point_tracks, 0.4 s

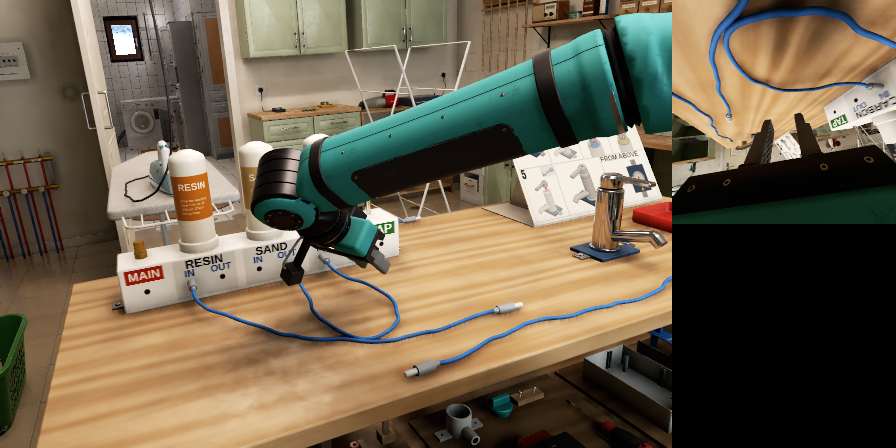R 57 60 794, 52 46 72, -75 -17 64, 30. Base. Camera 398, -6 -95 -30
0: (330.9, 226.6, 0.707)
1: (384.3, 264.9, 0.778)
2: (358.8, 258.1, 0.810)
base: (0.000, 0.000, 0.000)

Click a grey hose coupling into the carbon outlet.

0: (390.2, 230.3, 0.721)
1: (455.2, 271.5, 0.756)
2: (435.9, 260.7, 0.800)
